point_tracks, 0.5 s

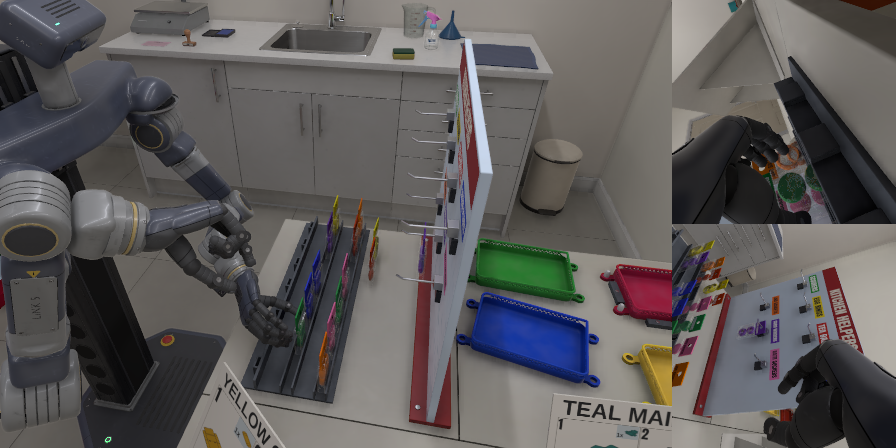R -129 61 594, 60 70 39, 47 -70 55, 16, tips 15 25 125, 15 68 126, 7 44 74, -10 41 66, -21 39 60. L -96 208 931, 91 40 8, 19 -59 79, 63, tips 15 -8 125, 21 -86 126, 4 -85 125, -12 -87 122, -27 -89 109. Base. Camera 788, 0 -80 -60
0: (168.7, 203.2, 0.547)
1: (228.2, 279.9, 0.584)
2: (244.3, 259.1, 0.604)
3: (0.015, 0.025, 0.125)
4: (0.015, 0.068, 0.126)
5: (0.007, 0.044, 0.074)
6: (-0.010, 0.041, 0.066)
7: (-0.021, 0.039, 0.060)
10: (233.7, 301.7, 0.921)
11: (293.4, 309.7, 0.963)
12: (282.3, 340.6, 0.898)
13: (0.015, -0.008, 0.125)
14: (0.021, -0.086, 0.126)
15: (0.004, -0.085, 0.125)
16: (-0.012, -0.087, 0.122)
17: (-0.027, -0.089, 0.109)
base: (0.000, 0.000, 0.000)

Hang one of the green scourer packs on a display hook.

0: (168.7, 203.2, 0.547)
1: (228.2, 279.8, 0.584)
2: (244.3, 259.1, 0.604)
3: (0.015, 0.024, 0.125)
7: (-0.021, 0.039, 0.059)
10: (241.6, 305.5, 0.922)
11: (300.9, 312.9, 0.965)
12: (290.6, 344.0, 0.899)
13: (0.016, -0.007, 0.125)
15: (0.004, -0.086, 0.125)
